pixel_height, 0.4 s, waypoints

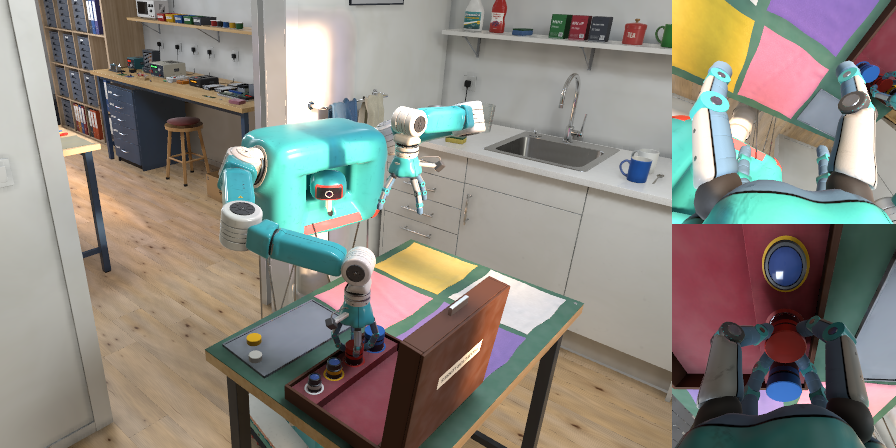R 64 778 1043, 0 100 -1, -6 1 100, 36, tips 0 -24 122, 26 0 122, 0 25 122, -23 0 122. L 190 528 1343, 0 100 0, 51 0 -86, 126, tips 0 73 123, 73 0 123, 0 -73 123, -73 0 123. Base. Camera 847, 1 41 91, 100 -2 0

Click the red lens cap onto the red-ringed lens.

R354347062501500501485t500524488i465504479m500466480r535500478 L402201319500500500500 B500500500
